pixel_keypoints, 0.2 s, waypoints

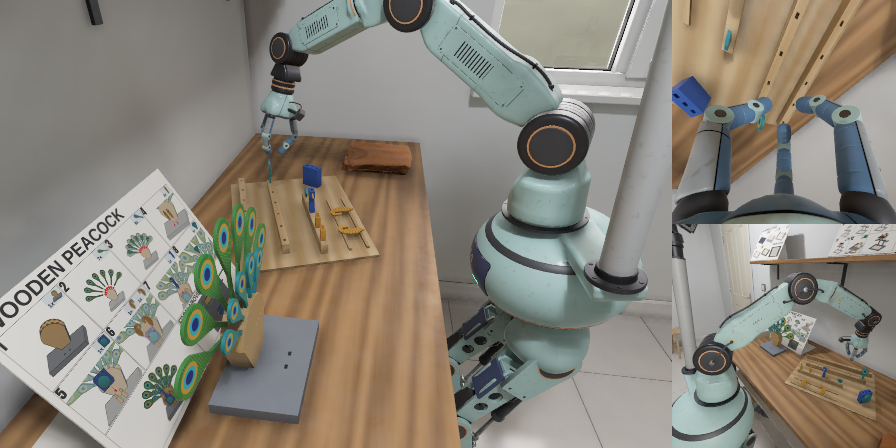R -172 -207 1130, -22 89 40, -96 -12 -27, 32, tips 0 -24 147, 21 12 147, -21 12 147. Base. Camera 595, 2 -85 -52

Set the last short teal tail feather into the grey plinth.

R439323546440388548425384549t500500500i500500500m499500500 B500500500
